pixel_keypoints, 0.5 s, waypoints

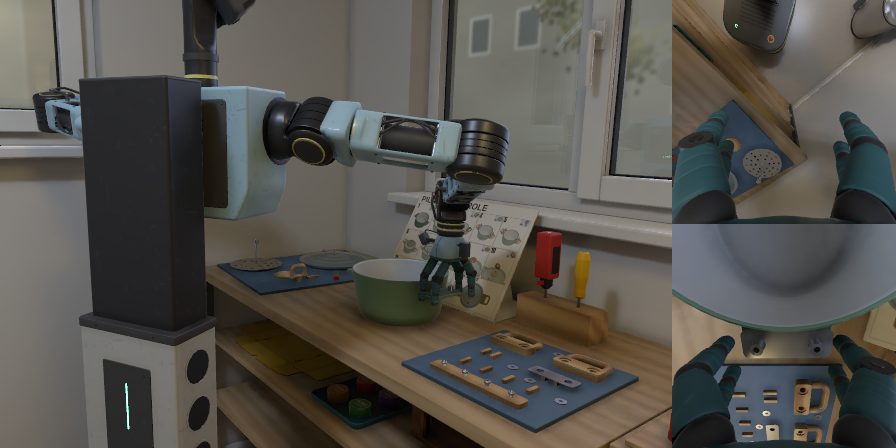R 250 156 1230, -2 99 16, 81 -8 58, 102, tips 19 -59 131, 19 59 131, -19 59 131, -19 -58 131. L -390 -86 1454, -2 99 16, -99 -4 12, 112, tips 19 66 131, 19 -66 131, -19 -66 131, -19 66 131. Base. Camera 446, 1 -99 -16

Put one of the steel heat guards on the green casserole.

R617518506590599498630595503t500500500i500500500m500500500r500500500 L352382500 B500500500
